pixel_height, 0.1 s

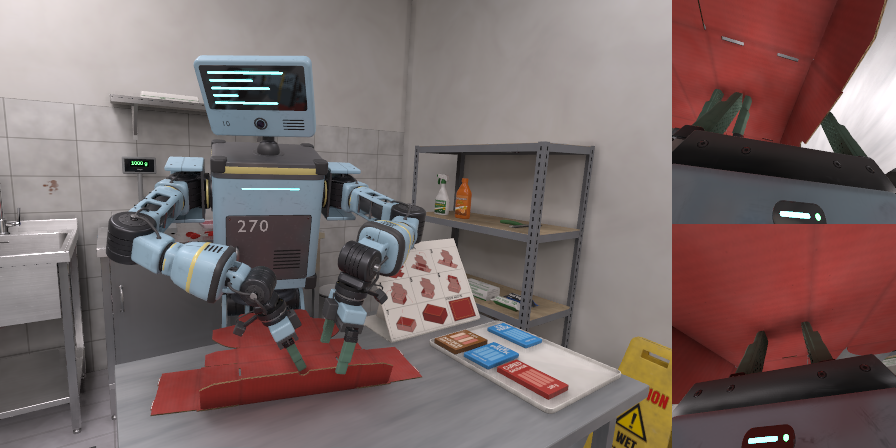R -78 462 850, 41 90 15, -34 0 94, 48. L 6 400 771, -23 97 0, 29 7 -95, 110. Base. Camera 480, 0 16 99, 100 -3 0

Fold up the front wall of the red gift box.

R296365000500501502501 L328343078499501501500 B500500500
